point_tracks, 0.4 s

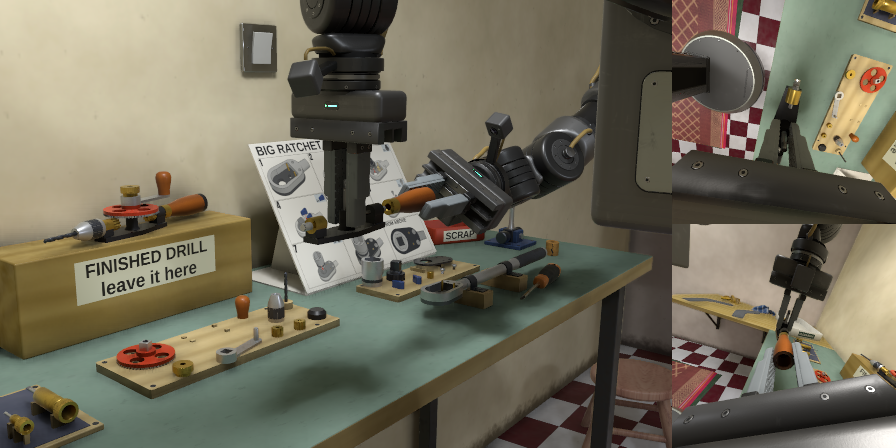R 96 -27 809, -65 16 -74, -65 -63 43, 24. L 11 -12 711, 0 98 21, -77 -14 63, 13. Camera 1033, 0 -98 -20
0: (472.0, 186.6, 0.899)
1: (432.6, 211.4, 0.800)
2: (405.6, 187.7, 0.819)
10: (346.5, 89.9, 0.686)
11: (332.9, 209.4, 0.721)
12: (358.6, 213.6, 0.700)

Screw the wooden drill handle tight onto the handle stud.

0: (469.2, 187.5, 0.896)
1: (426.3, 209.9, 0.799)
2: (405.1, 191.2, 0.814)
10: (346.6, 89.2, 0.685)
11: (335.6, 209.1, 0.719)
12: (355.8, 212.5, 0.702)
